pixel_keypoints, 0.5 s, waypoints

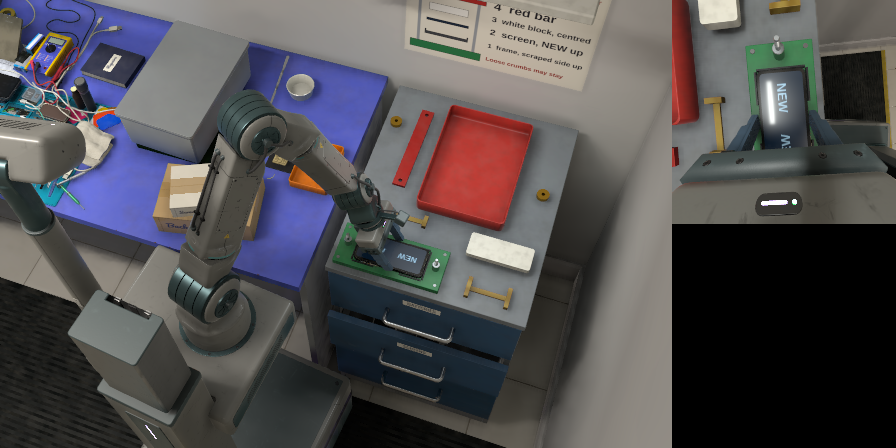R 127 61 1877, 42 58 70, -35 82 -46, 71. Base. Camera 1689, -4 -51 -86

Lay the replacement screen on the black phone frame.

R535494501560516500550563502 B500500500
